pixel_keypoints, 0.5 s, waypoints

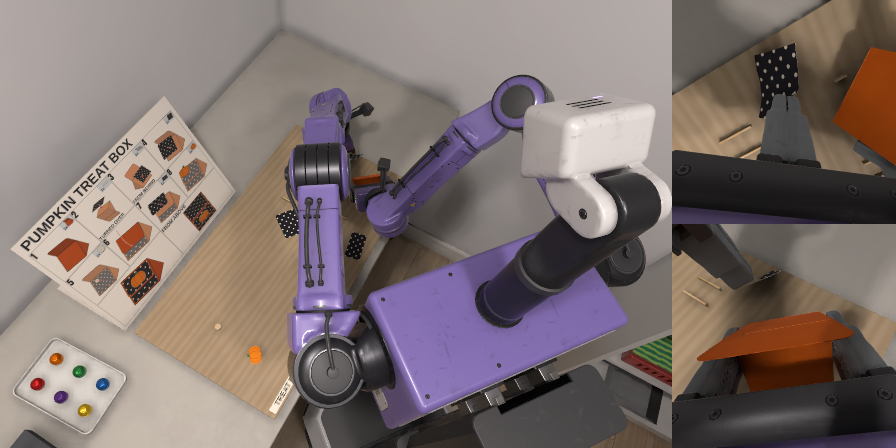R 76 -104 1197, -16 -41 90, 98 -15 10, 77. L 18 -172 1233, 14 37 92, 37 84 -40, 0. Base. Camera 1074, 8 -46 -88

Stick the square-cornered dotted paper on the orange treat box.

R540463500511440500546432499 L501337454510383458507374459 B500500500
